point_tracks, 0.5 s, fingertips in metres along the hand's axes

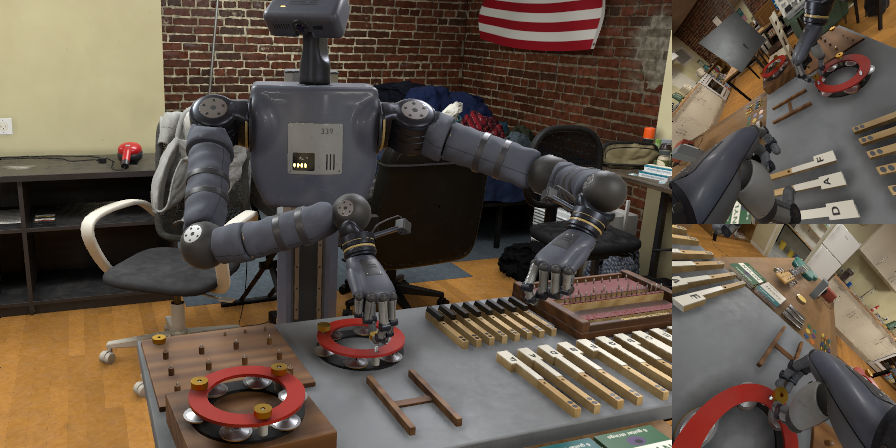R 73 193 1238, -5 97 24, 38 24 -89, 17, tips 14 30 124, 23 63 125, 6 63 125, -10 43 56, -22 42 51. L 371 141 1218, -3 96 27, 82 -13 56, 31, tips 16 -15 107, 16 -79 108, 6 -44 74, -9 -40 66, -21 -39 59. Base. Camera 584, 3 -96 -27
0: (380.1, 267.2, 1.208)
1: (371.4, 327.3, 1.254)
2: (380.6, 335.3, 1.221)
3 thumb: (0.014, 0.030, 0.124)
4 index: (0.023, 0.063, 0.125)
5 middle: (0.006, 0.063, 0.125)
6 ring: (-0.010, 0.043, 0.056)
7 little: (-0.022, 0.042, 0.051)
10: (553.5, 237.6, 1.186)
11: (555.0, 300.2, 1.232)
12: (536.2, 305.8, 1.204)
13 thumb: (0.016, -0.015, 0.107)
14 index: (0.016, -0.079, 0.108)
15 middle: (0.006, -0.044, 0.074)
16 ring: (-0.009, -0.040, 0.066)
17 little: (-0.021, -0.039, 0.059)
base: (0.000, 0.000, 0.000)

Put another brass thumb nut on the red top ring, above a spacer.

0: (379.9, 268.0, 1.208)
1: (373.5, 329.7, 1.247)
2: (379.0, 334.5, 1.227)
3 thumb: (0.014, 0.037, 0.123)
4 index: (0.023, 0.060, 0.125)
5 middle: (0.006, 0.058, 0.124)
10: (553.2, 237.4, 1.186)
11: (554.6, 300.0, 1.232)
12: (536.0, 305.6, 1.204)
14 index: (0.015, -0.079, 0.108)
15 middle: (0.006, -0.043, 0.073)
17 little: (-0.021, -0.039, 0.060)
